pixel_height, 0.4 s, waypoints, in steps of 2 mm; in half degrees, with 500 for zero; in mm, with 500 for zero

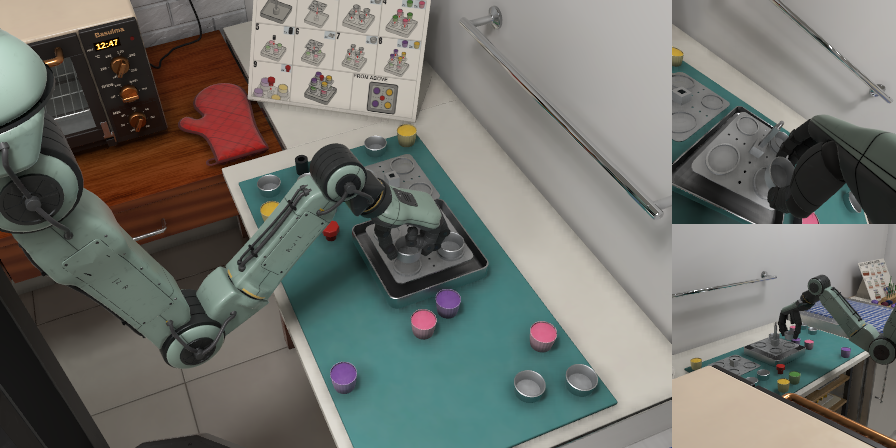R 73 960 859, 0 100 -1, 96 0 28, 39, tips 19 26 149, 31 85 150, 8 84 149, -13 51 67. Camera 1866, -4 72 69, 100 6 0

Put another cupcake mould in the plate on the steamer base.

R407246451500500500486t502518496i499490498m499492498r500500500
